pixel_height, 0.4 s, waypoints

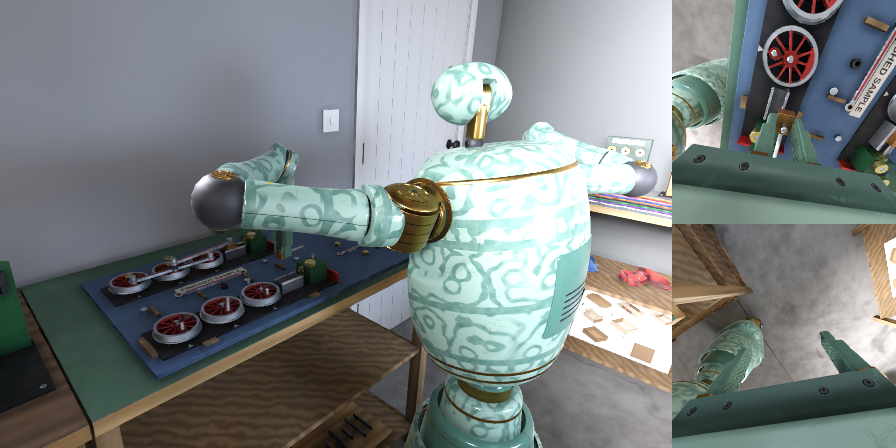R 623 376 1292, 0 100 2, 88 -1 48, 98. L -123 392 915, 0 100 1, -75 0 66, 21. Base. Camera 508, 0 33 94, 100 -1 0

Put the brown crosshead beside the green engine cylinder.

R526201132500500500500 L277266086500508500479 B500500500
